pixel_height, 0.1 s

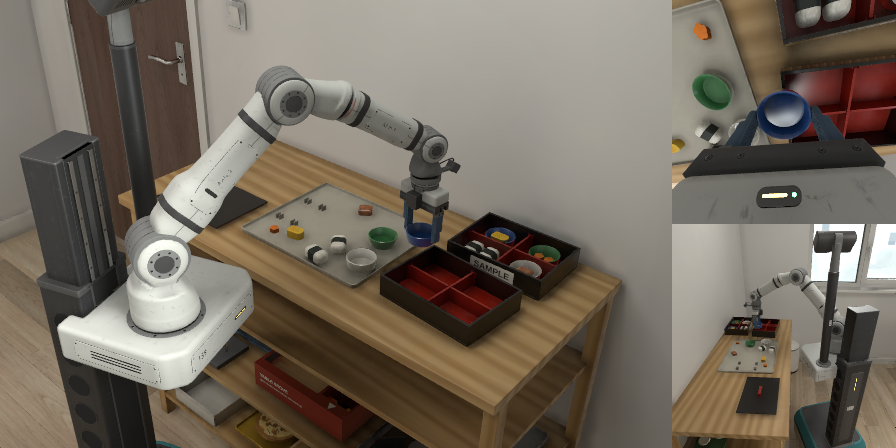R 203 954 1551, -1 100 0, 66 0 -75, 75. Base. Camera 1073, 0 52 86, 100 0 0

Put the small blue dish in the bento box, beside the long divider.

R438240111500499499497 B500500500
